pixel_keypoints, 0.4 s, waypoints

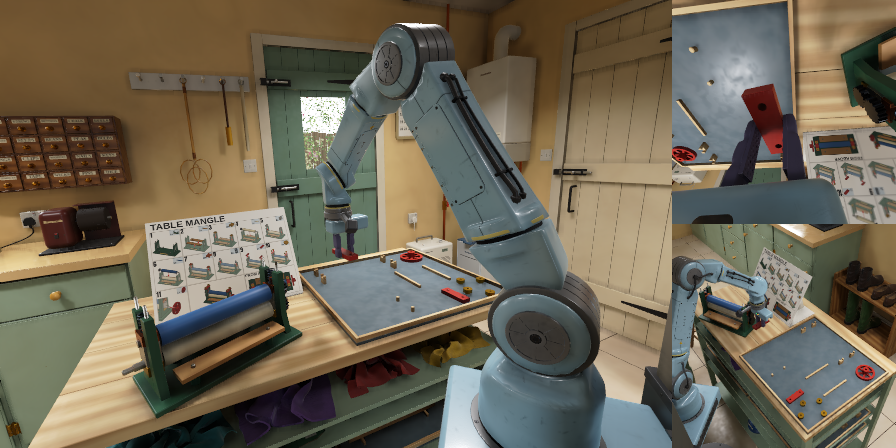R 11 71 796, 6 98 21, -86 16 -49, 25. Base. Camera 1291, -6 -98 -21

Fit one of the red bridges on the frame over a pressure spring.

R442463453451535450444537460 B500500500
